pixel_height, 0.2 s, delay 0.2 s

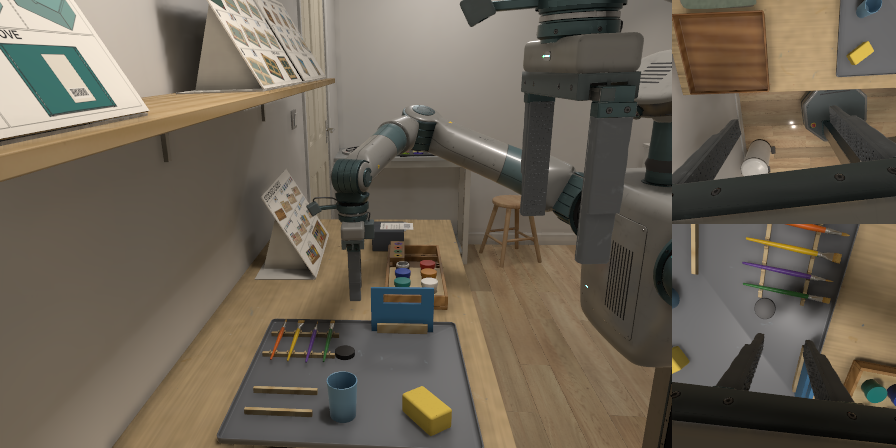R 27 482 1050, 1 100 1, 7 -1 100, 57. L 206 151 461, 0 100 0, 2 0 100, 128. Base. Camera 627, -1 30 95, 100 4 0

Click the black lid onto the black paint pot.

R343315101499499501500 L558223476 B500500500
